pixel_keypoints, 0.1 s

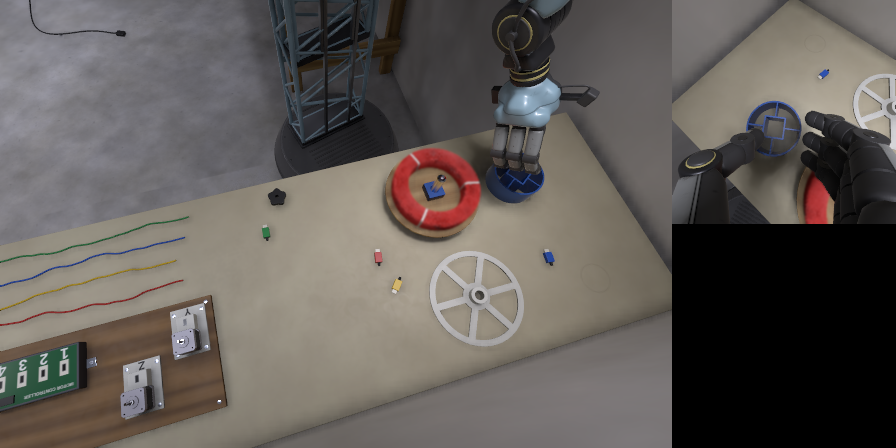R 410 -157 689, 41 57 71, -59 76 -27, 51, tips 0 -39 176, 30 36 178, 0 36 178, -30 36 178. Base. Camera 726, 2 -35 -94

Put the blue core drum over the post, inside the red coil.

R696324512702374508693408508t500500500i500500500m500501500r500500500 B500500500
